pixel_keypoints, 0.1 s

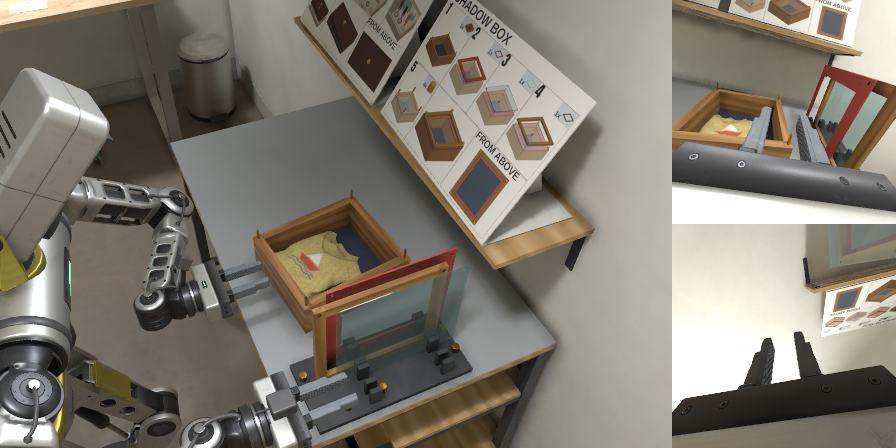R 12 244 925, 91 -29 29, -41 -66 63, 27. L -150 100 1237, 91 -29 28, 40 65 -64, 34. Base. Camera 1945, 0 -70 -72

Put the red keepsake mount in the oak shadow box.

R430794500 L368624492431609492423579492 B500500500
